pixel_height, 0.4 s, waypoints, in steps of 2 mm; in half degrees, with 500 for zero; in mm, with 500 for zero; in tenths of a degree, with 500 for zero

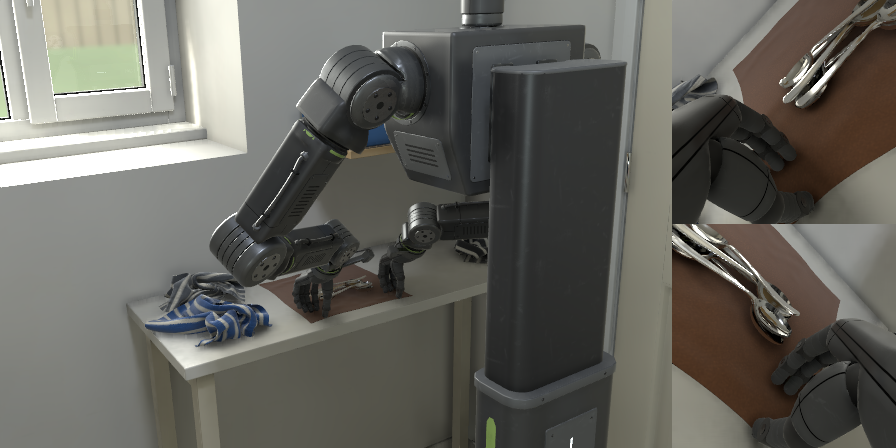R 108 607 1506, 0 100 0, -53 0 85, 29, tips 13 17 105, 18 59 105, 3 59 105, -11 60 102, -24 62 92. L -54 607 1411, 0 100 -1, 54 -1 -84, 27, tips 13 -19 105, 18 -59 105, 3 -59 105, -10 -60 102, -23 -61 92. Base. Camera 1420, -1 29 96, 100 3 0

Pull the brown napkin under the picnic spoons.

R392290405500500500488t500513498i500495499m500497499r500494500l500493500 L318310405500500500488t501486496i500507498m500503499r500506500l500506500
